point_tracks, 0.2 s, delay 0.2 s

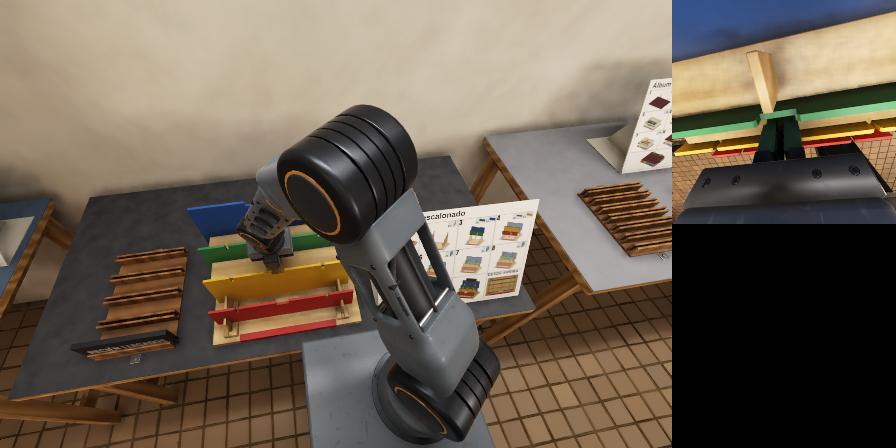R -149 77 744, -4 40 91, 99 -13 10, 5. Base. Camera 848, 0 -58 -81
0: (266.1, 236.4, 0.634)
1: (269.3, 254.8, 0.742)
2: (279.6, 253.4, 0.745)
base: (0.000, 0.000, 0.000)

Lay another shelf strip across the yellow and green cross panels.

0: (268.2, 241.7, 0.649)
1: (272.0, 258.8, 0.757)
2: (280.1, 257.7, 0.759)
